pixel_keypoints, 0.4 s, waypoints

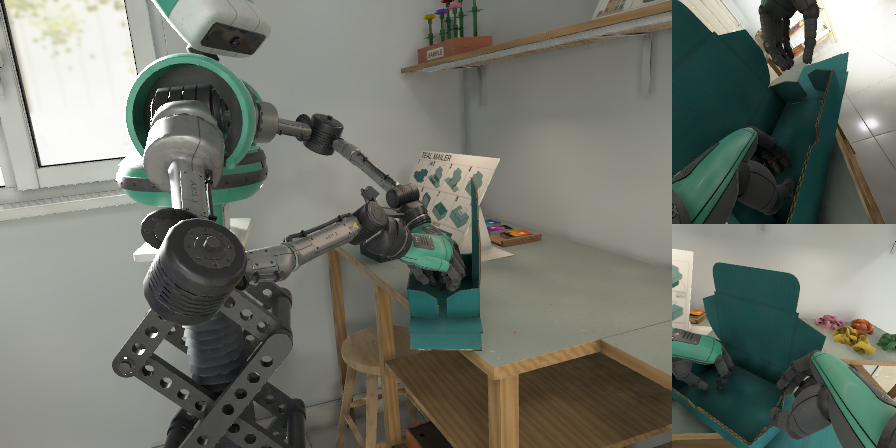R 191 101 940, 24 69 68, 97 -22 -11, 26, tips 15 27 124, 21 67 125, 4 67 125, -12 68 122, -27 70 109. L 230 136 1113, 12 97 20, -56 -10 82, 14, tips 13 -34 122, 21 -63 125, 4 -62 125, -12 -64 122, -28 -66 109. Base. Camera 422, -9 -97 -23

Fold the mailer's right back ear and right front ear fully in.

R593514500586581501612573500t500500500i500500499m500500500r500501500l500500500 L594521505594596500601598511t503493499i500504499m500502499l500500500 B500500500
